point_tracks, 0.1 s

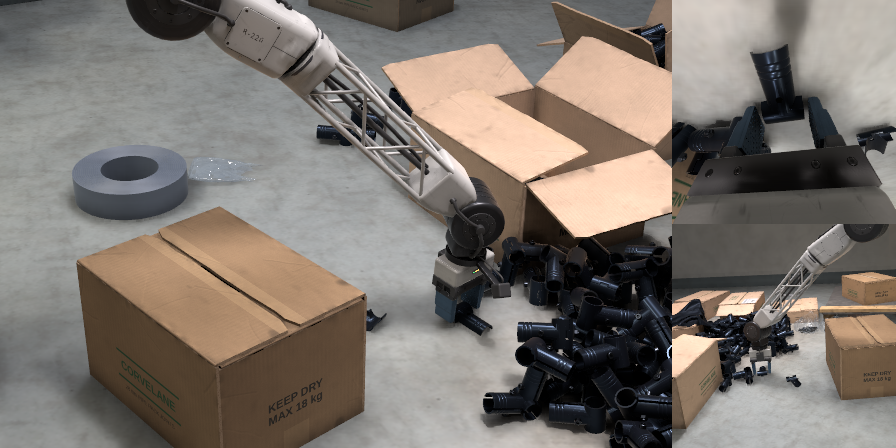R 213 141 1948, -6 85 53, -74 32 -59, 56. Camera 1085, 1 -88 -48
0: (465.6, 246.3, 1.885)
1: (471.8, 296.0, 1.971)
2: (442.3, 311.8, 1.926)

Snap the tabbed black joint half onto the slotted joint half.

0: (465.2, 249.4, 1.888)
1: (471.5, 298.8, 1.974)
2: (442.1, 314.8, 1.929)
